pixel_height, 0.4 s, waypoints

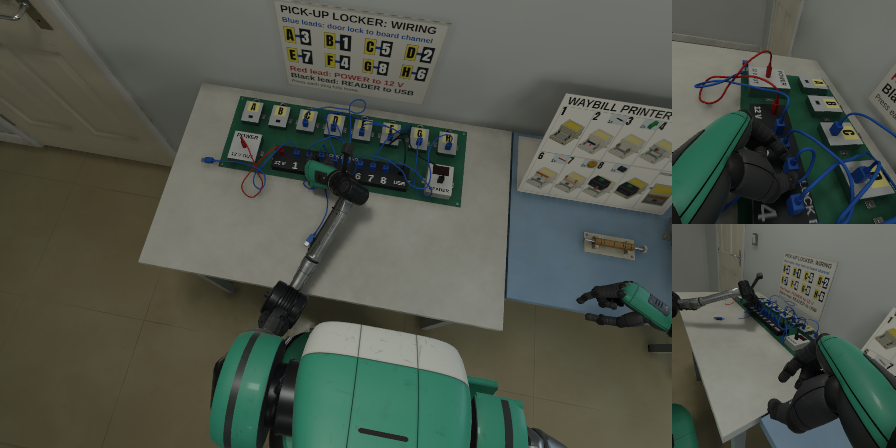R 540 839 92, -56 83 -2, -45 -29 85, 12, tips 15 28 124, 15 66 126, 6 44 74, -10 40 66, -21 39 60. L -43 1000 541, 9 67 74, 100 -5 -8, 4, tips 14 -33 125, 17 -59 126, 6 -46 62, -10 -43 56, -22 -42 51. Base. Camera 1061, 0 95 32, 100 0 0

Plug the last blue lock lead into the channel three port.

R587307222500500500499t500500500i500500499m500500500r500501499l500500500 L320158055500500500496t502483494i502518493m500501501r500499500l500500500 B500500500
